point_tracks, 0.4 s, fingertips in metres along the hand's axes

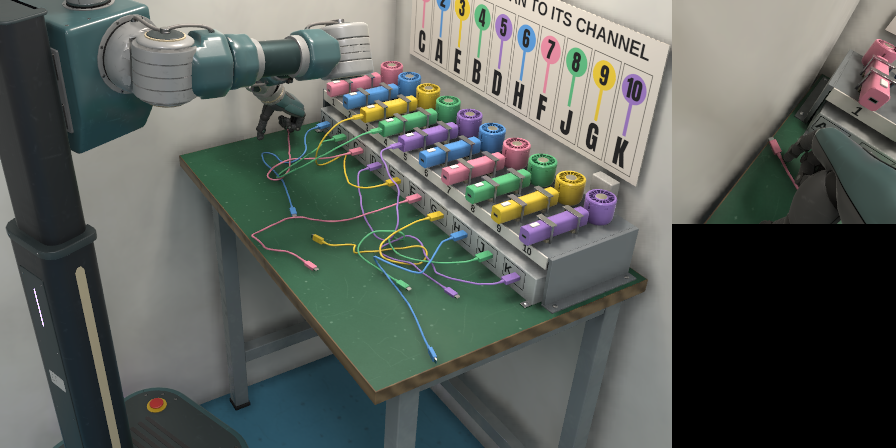R -138 -218 1901, -25 72 65, 77 -27 58, 50, tips 15 2 124, 15 91 126, 6 44 74, -10 41 66, -21 39 59. Base. Camera 892, 0 -83 -55
0: (286.5, 87.8, 1.822)
1: (263.6, 133.0, 1.881)
2: (288.0, 127.1, 1.921)
3 thumb: (0.015, 0.002, 0.124)
4 index: (0.015, 0.091, 0.126)
5 middle: (0.006, 0.044, 0.074)
6 ring: (-0.010, 0.041, 0.066)
7 little: (-0.021, 0.039, 0.059)
base: (0.000, 0.000, 0.000)

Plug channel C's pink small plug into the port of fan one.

0: (292.3, 80.3, 1.816)
1: (267.5, 123.7, 1.879)
2: (292.4, 118.2, 1.918)
3 thumb: (0.015, 0.003, 0.124)
7 little: (-0.021, 0.039, 0.060)
